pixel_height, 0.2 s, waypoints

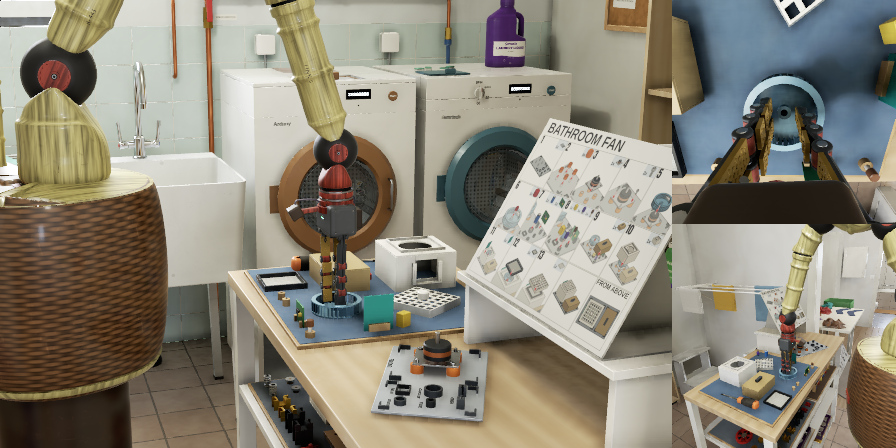R 2 571 1768, 1 100 0, 33 0 -94, 27. Base. Camera 616, 0 24 97, 100 0 0

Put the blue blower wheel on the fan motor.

R335298034500500500481
